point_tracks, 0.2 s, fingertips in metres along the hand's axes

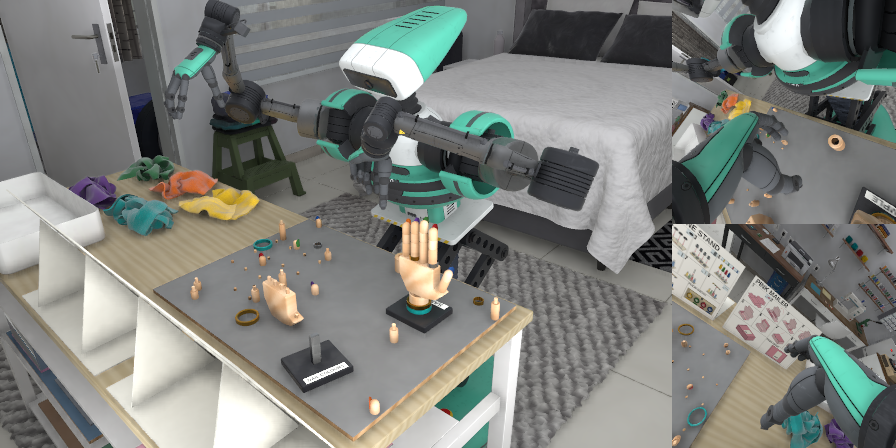R -316 -269 1325, 5 90 44, -72 34 -60, 96, tips 15 -12 123, 21 106 124, 4 106 125, -13 107 122, -28 104 102. L 89 -61 1214, 5 90 43, 19 42 -89, 66, tips 15 -6 124, 24 -87 126, 6 -87 125, -10 -40 66, -22 -39 59. Base. Camera 1512, -6 -90 -44
0: (190.3, 54.0, 1.272)
1: (219.9, 101.8, 1.360)
2: (176.6, 112.7, 1.290)
3 thumb: (0.015, -0.012, 0.123)
4 index: (0.021, 0.106, 0.124)
5 middle: (0.004, 0.106, 0.125)
6 ring: (-0.013, 0.107, 0.122)
7 little: (-0.028, 0.104, 0.102)
10: (375.8, 139.8, 1.162)
11: (382.1, 202.0, 1.176)
12: (371.8, 186.9, 1.253)
13 thumb: (0.015, -0.006, 0.124)
14 index: (0.024, -0.087, 0.126)
15 middle: (0.006, -0.087, 0.125)
16 ring: (-0.010, -0.040, 0.066)
17 little: (-0.022, -0.039, 0.059)
base: (0.000, 0.000, 0.000)

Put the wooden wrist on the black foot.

0: (190.4, 53.9, 1.272)
1: (220.0, 101.7, 1.360)
2: (176.7, 112.6, 1.290)
10: (381.8, 144.1, 1.176)
11: (384.8, 205.8, 1.191)
12: (381.0, 189.7, 1.268)
14 index: (0.024, -0.088, 0.126)
15 middle: (0.006, -0.088, 0.125)
16 ring: (-0.010, -0.040, 0.067)
17 little: (-0.021, -0.039, 0.059)
